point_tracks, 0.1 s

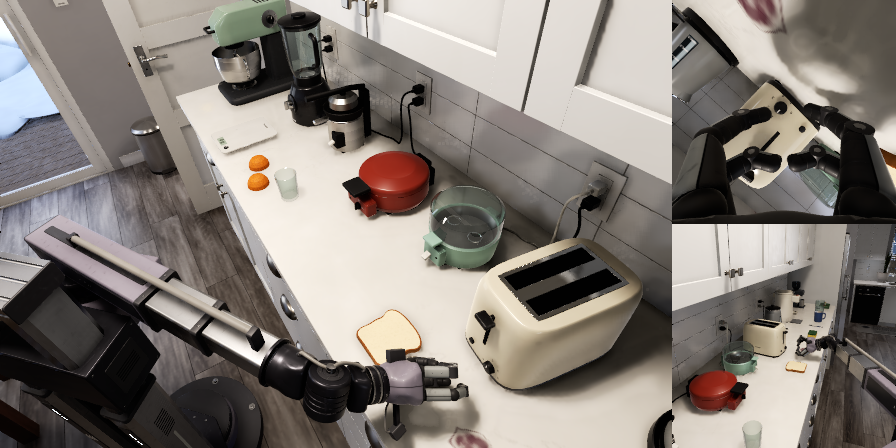R 213 272 732, 92 4 38, -38 16 91, 34, tips 18 -20 138, 18 30 147, -18 11 108, -18 -11 108. Camera 775, -10 -73 -68
0: (395.3, 380.8, 0.686)
1: (463.0, 376.3, 0.707)
2: (443.6, 371.1, 0.756)
3: (0.018, -0.020, 0.138)
4: (0.018, 0.030, 0.147)
5: (-0.018, 0.011, 0.108)
6: (-0.018, -0.011, 0.108)

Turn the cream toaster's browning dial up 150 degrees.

0: (395.4, 380.8, 0.686)
1: (463.0, 376.4, 0.707)
2: (443.6, 371.1, 0.756)
3: (0.018, -0.021, 0.139)
4: (0.018, 0.029, 0.146)
